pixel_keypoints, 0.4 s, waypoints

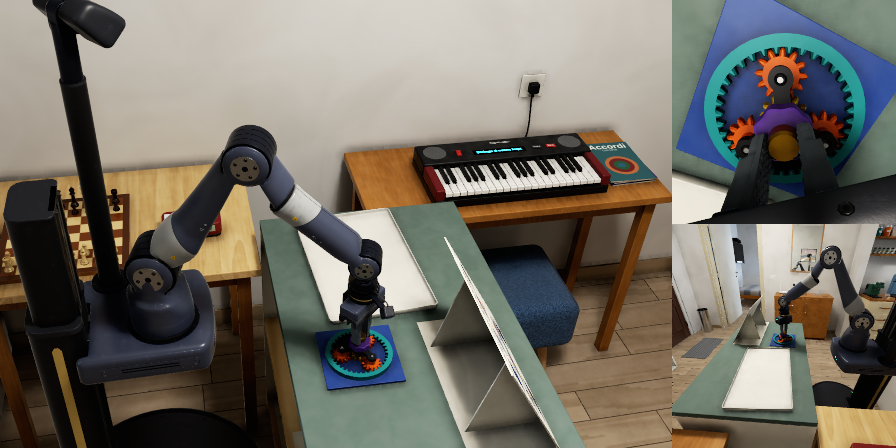R 56 253 1820, -3 79 61, -61 47 -64, 23. Base. Camera 1378, 3 -80 -61

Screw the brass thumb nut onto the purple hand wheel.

R526606500528664492519664507 B500500500
